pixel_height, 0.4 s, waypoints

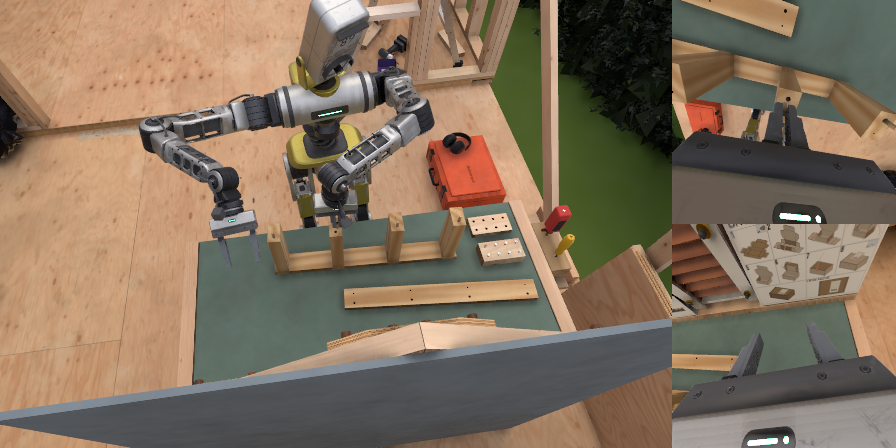R -275 976 494, 19 62 -76, -97 0 -24, 62. L -38 1034 636, 0 100 1, -100 0 -8, 6. Base. Camera 1317, -3 85 52, 100 4 0

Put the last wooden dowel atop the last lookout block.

R242259341 L334222284499500500494 B500500500
